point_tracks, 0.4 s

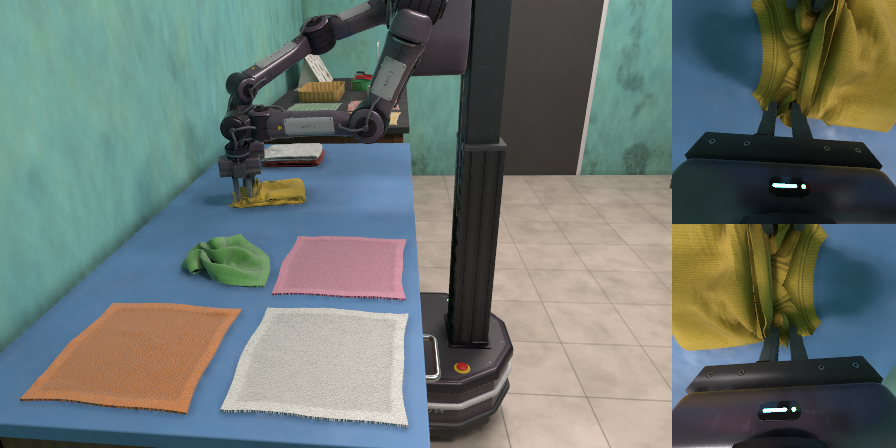R -267 -130 1528, 5 95 31, -99 9 -10, 14. L -261 -79 1415, 3 87 50, 99 -9 10, 20. Base. Camera 1285, -4 -91 -41
0: (243.8, 141.7, 1.491)
1: (253.7, 180.4, 1.530)
2: (242.5, 181.2, 1.526)
10: (237.9, 155.9, 1.355)
11: (250.3, 194.7, 1.417)
12: (236.1, 195.9, 1.413)
base: (0.000, 0.000, 0.000)

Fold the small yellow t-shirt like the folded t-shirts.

0: (242.9, 141.9, 1.491)
1: (253.8, 180.5, 1.530)
2: (240.7, 181.6, 1.526)
10: (236.9, 156.0, 1.354)
11: (249.4, 194.8, 1.417)
12: (235.2, 196.0, 1.412)
